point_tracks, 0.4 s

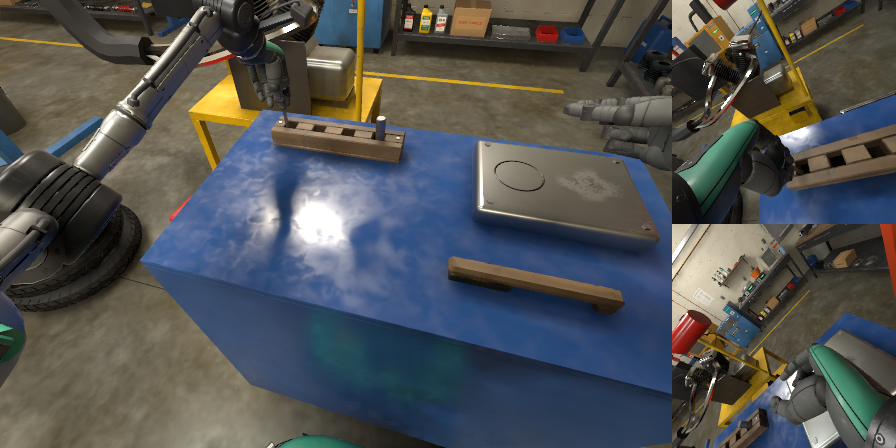R 317 -149 405, -67 -36 65, 74 -33 58, 14, tips 15 26 124, 15 68 126, 7 43 74, -10 40 66, -22 39 60. L -107 -249 640, 14 65 75, -3 76 -65, 0, tips 15 -36 122, 21 -50 124, 4 -50 123, -13 -48 122, -28 -50 110. Camera 415, -3 -65 -76
0: (718.2, 120.4, 0.327)
1: (577.9, 108.6, 0.395)
2: (585.5, 105.5, 0.415)
3: (0.015, 0.026, 0.124)
4: (0.015, 0.068, 0.126)
5: (0.007, 0.043, 0.074)
6: (-0.010, 0.040, 0.066)
7: (-0.022, 0.039, 0.060)
10: (264.3, 35.5, 0.550)
11: (281.7, 102.8, 0.633)
12: (283.1, 97.8, 0.646)
13: (0.015, -0.036, 0.122)
14: (0.021, -0.050, 0.124)
15: (0.004, -0.050, 0.123)
16: (-0.013, -0.048, 0.122)
17: (-0.028, -0.050, 0.110)

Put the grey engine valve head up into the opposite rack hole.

0: (718.4, 120.4, 0.327)
1: (578.0, 108.6, 0.395)
2: (585.5, 105.4, 0.415)
4: (0.015, 0.067, 0.126)
7: (-0.021, 0.039, 0.060)
10: (263.5, 46.7, 0.562)
11: (280.8, 111.3, 0.645)
12: (282.2, 106.3, 0.658)
13: (0.015, -0.045, 0.120)
14: (0.021, -0.042, 0.121)
15: (0.005, -0.047, 0.122)
16: (-0.013, -0.049, 0.122)
